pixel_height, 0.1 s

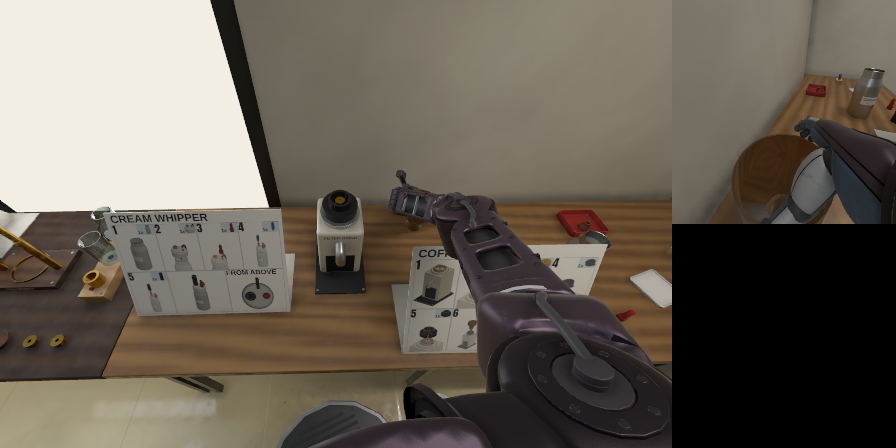R 263 635 594, 0 79 62, 100 0 0, 81, tips 13 -31 89, 18 110 89, 4 111 91, -10 111 87, -26 104 71. Base. Head -22 51. Camera 757, 0 78 63, 100 0 0

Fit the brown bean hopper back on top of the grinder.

R419202119500500500500t500500500i500500500m500500500r500500501l500501499 B500500500
